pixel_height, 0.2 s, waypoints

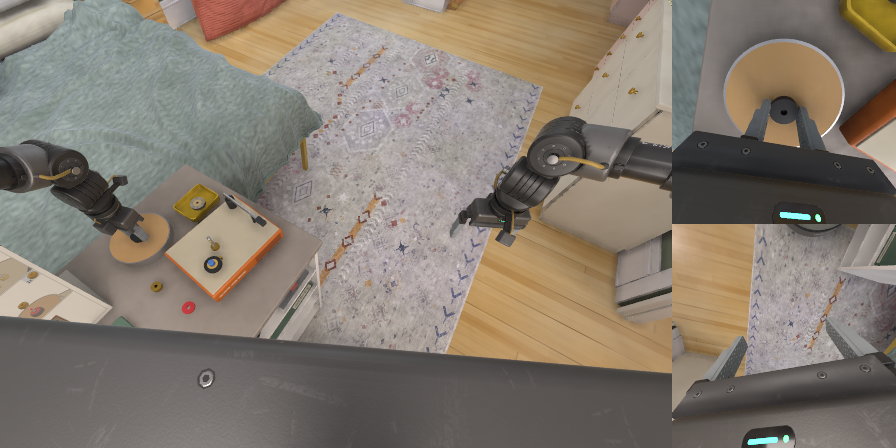R 364 619 337, 1 100 1, -100 1 8, 110. L -538 713 379, 0 100 0, 96 0 -29, 36. Base. Camera 754, 2 86 51, 100 -2 0

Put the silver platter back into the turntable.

L136233041501501500489 B500500500
